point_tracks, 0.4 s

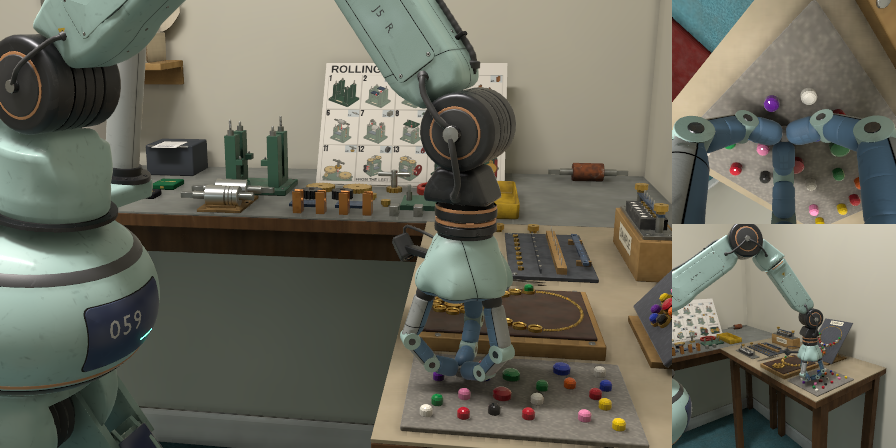R 127 153 818, 1 97 25, 99 -4 12, 6, tips 0 -11 132, 10 5 132, -10 6 132. Camera 367, -1 -97 -25
0: (463.2, 260.1, 0.788)
1: (446.9, 373.0, 0.817)
2: (471.9, 371.4, 0.820)
3: (0.000, -0.011, 0.132)
4: (0.010, 0.005, 0.132)
5: (-0.010, 0.006, 0.132)

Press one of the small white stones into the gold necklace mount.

0: (480.2, 216.9, 0.833)
1: (467.0, 325.1, 0.862)
2: (485.0, 324.1, 0.865)
3: (0.000, -0.009, 0.131)
4: (0.005, 0.003, 0.129)
5: (-0.006, 0.003, 0.129)
